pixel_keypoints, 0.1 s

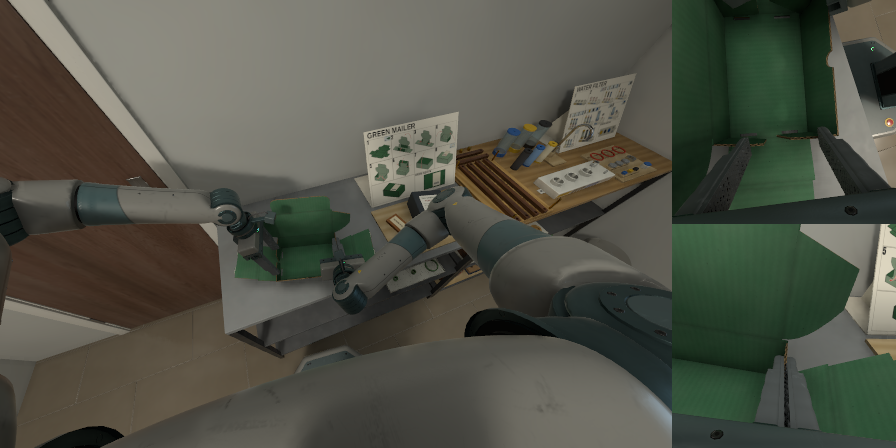R 0 65 791, -14 -45 88, 99 -13 9, 2. L -199 113 725, 24 59 77, 19 75 -63, 84. Base. Head -14 54. Camera 737, 0 -58 -81

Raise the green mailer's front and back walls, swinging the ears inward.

R504556501497526501500525500 L420522514439566529438532507 B500500500
